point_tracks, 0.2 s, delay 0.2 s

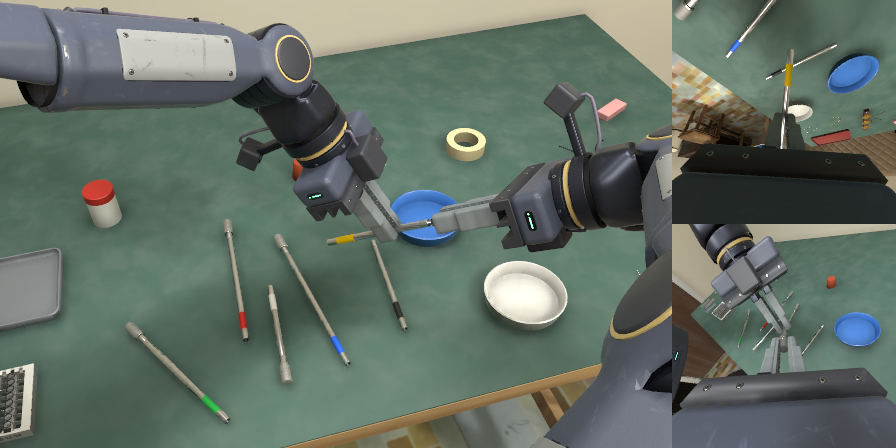R 118 -6 688, -77 16 62, 53 -37 76, 11. L 56 2 732, 54 66 52, 33 -73 60, 7. Camera 655, -2 -71 -70
0: (562.4, 195.5, 0.614)
1: (442.9, 222.9, 0.677)
2: (454.8, 212.3, 0.700)
10: (326.0, 146.5, 0.670)
11: (388.8, 216.3, 0.740)
12: (382.0, 234.1, 0.724)

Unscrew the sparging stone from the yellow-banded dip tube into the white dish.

0: (564.8, 195.6, 0.613)
1: (451.2, 226.5, 0.684)
2: (450.2, 207.8, 0.689)
10: (327.8, 143.1, 0.674)
11: (388.3, 218.8, 0.739)
12: (382.8, 231.5, 0.726)
